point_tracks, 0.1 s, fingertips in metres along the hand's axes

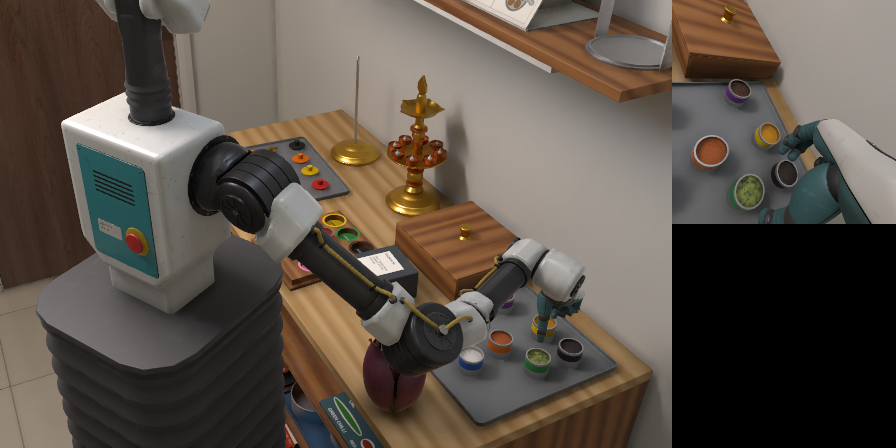R 415 196 1514, -2 83 56, 43 -50 75, 63, tips 15 8 125, 24 86 126, 6 86 125, -10 40 66, -21 39 59. Base. Camera 1924, 2 -83 -56
0: (555.8, 273.9, 1.447)
1: (540.2, 334.8, 1.483)
2: (549.6, 309.8, 1.545)
3 thumb: (0.015, 0.008, 0.125)
4 index: (0.024, 0.086, 0.126)
5 middle: (0.006, 0.086, 0.125)
6 ring: (-0.010, 0.040, 0.066)
7 little: (-0.021, 0.039, 0.059)
base: (0.000, 0.000, 0.000)

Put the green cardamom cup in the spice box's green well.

0: (552.8, 287.7, 1.466)
1: (537.6, 347.6, 1.502)
2: (547.0, 322.4, 1.564)
3 thumb: (0.015, 0.007, 0.125)
5 middle: (0.007, 0.086, 0.125)
